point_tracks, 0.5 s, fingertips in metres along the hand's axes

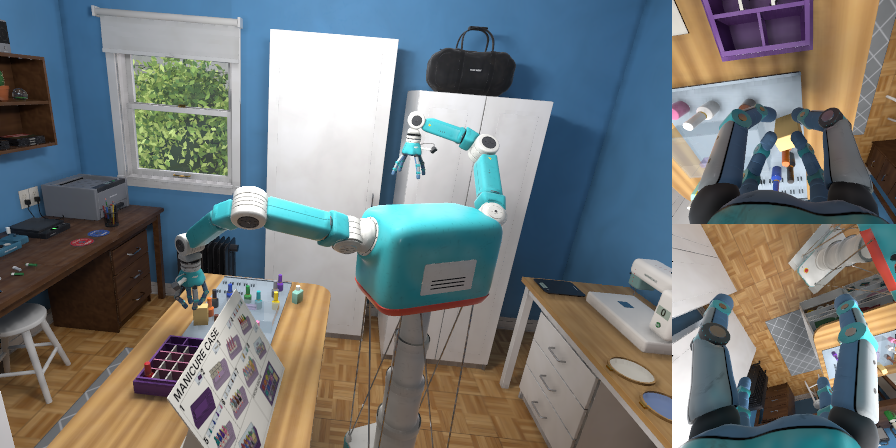R 305 -216 1619, -8 94 32, -93 5 -37, 126, tips 0 -73 123, 72 0 123, 0 72 123, -72 0 123. L -472 261 1268, -8 95 31, -82 11 -56, 28, tips 0 21 123, 20 0 124, 0 -21 123, -21 0 123. Base. Camera 824, 8 -94 -33
0: (411.9, 142.7, 1.581)
1: (422.5, 171.6, 1.646)
2: (392.6, 171.6, 1.592)
3 thumb: (0.000, -0.073, 0.123)
4 index: (0.072, 0.000, 0.123)
5 middle: (0.000, 0.072, 0.123)
6 ring: (-0.072, 0.000, 0.123)
10: (190.2, 269.2, 1.231)
11: (183.8, 304.1, 1.255)
12: (198.8, 300.8, 1.282)
13 thumb: (0.000, 0.021, 0.123)
14 index: (0.020, 0.000, 0.124)
15 middle: (0.000, -0.021, 0.123)
16 ring: (-0.021, 0.000, 0.123)
base: (0.000, 0.000, 0.000)

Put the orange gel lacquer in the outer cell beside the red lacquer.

0: (411.9, 142.7, 1.581)
1: (422.5, 171.6, 1.646)
2: (392.6, 171.6, 1.593)
10: (205.7, 258.0, 1.333)
11: (199.6, 290.4, 1.357)
12: (213.2, 287.4, 1.385)
13 thumb: (0.000, 0.020, 0.123)
14 index: (0.021, 0.000, 0.123)
